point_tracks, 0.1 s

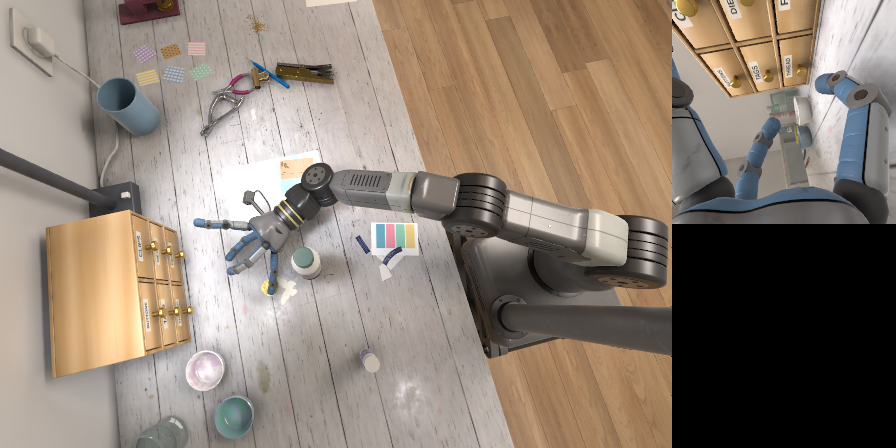R -195 79 618, -74 67 -6, 57 67 47, 126, tips 0 -102 102, 44 0 123, 0 96 109, -14 0 123. Camera 1447, 2 -22 -97
0: (279.3, 222.0, 0.625)
1: (202.1, 239.5, 0.584)
2: (258.1, 287.2, 0.652)
3: (0.000, -0.102, 0.102)
4: (0.044, 0.000, 0.123)
5: (0.000, 0.096, 0.109)
6: (-0.014, 0.000, 0.123)

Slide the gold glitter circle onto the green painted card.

0: (279.4, 221.4, 0.628)
1: (202.3, 237.8, 0.587)
2: (257.2, 285.6, 0.656)
5: (0.000, 0.100, 0.105)
6: (-0.013, 0.000, 0.123)
